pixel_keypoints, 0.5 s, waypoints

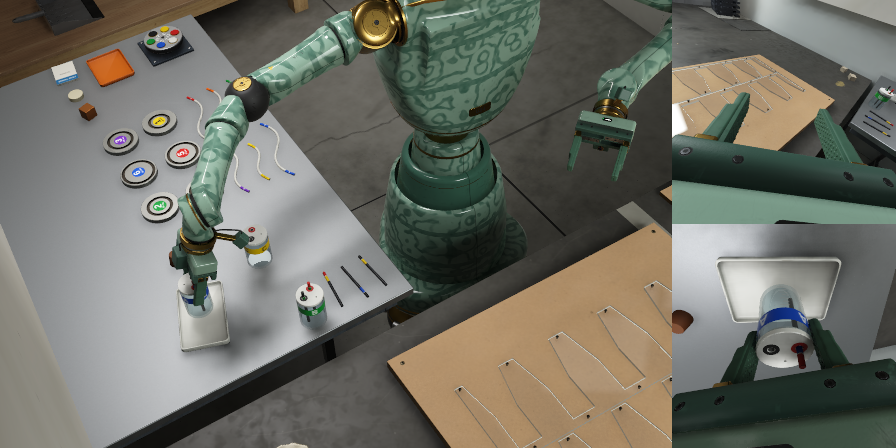R -286 129 1747, -17 74 65, 42 65 -64, 55. L 511 -110 1730, -37 83 -42, -92 -25 31, 76. Camera 1468, -8 -66 -75

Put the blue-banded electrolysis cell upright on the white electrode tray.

R365541511356587509366621512 L768346500730408500778425500
